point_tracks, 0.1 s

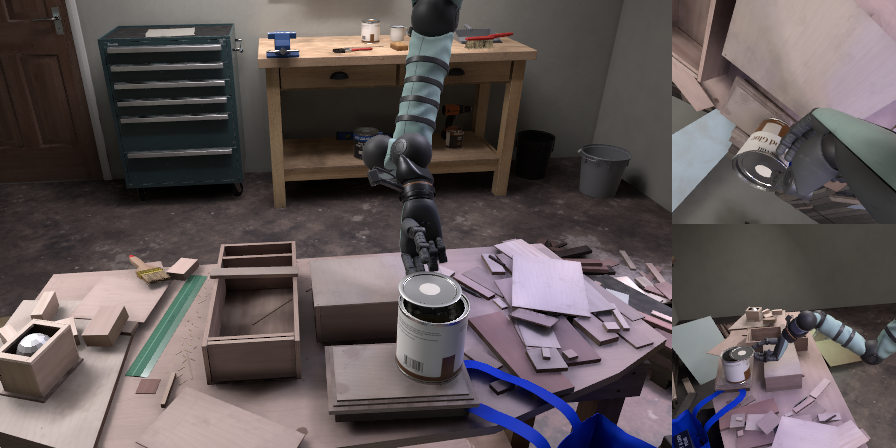R 144 71 923, 9 51 -85, -2 86 51, 21, tips 15 29 124, 22 65 125, 5 64 125, -11 40 66, -27 37 59. Base. Camera 662, -1 -88 -47
0: (406.9, 228.3, 1.026)
1: (423.1, 255.8, 0.913)
2: (420.5, 276.0, 0.934)
3: (0.015, 0.029, 0.124)
4: (0.022, 0.065, 0.125)
5: (0.005, 0.064, 0.125)
6: (-0.011, 0.040, 0.066)
7: (-0.027, 0.037, 0.059)
base: (0.000, 0.000, 0.000)

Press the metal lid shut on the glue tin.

0: (415.1, 222.3, 1.036)
1: (419.2, 247.2, 0.922)
2: (421.3, 267.9, 0.942)
3: (0.015, 0.028, 0.124)
4: (0.023, 0.065, 0.125)
5: (0.005, 0.065, 0.125)
